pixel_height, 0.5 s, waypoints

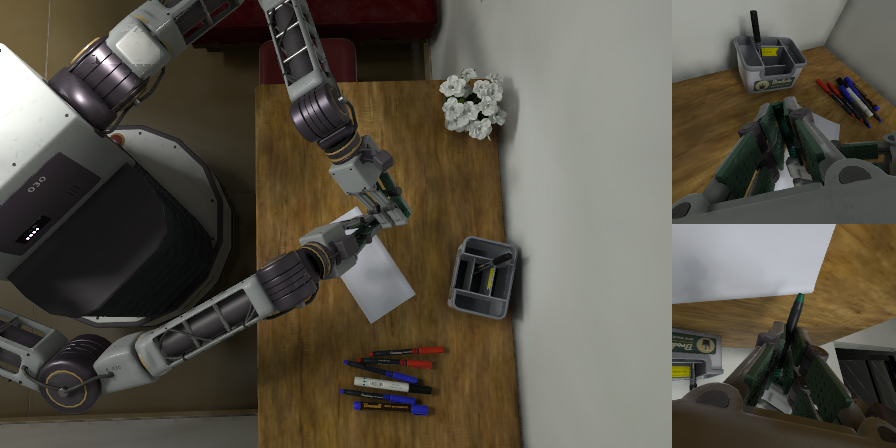R 64 1064 171, 57 66 49, -37 -32 87, 10. L 114 1021 186, 57 56 -60, -38 -47 -79, 12. Camera 1150, 1 99 16, 100 -1 0

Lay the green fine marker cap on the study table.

R362225083500500500490 L405209148499499499488
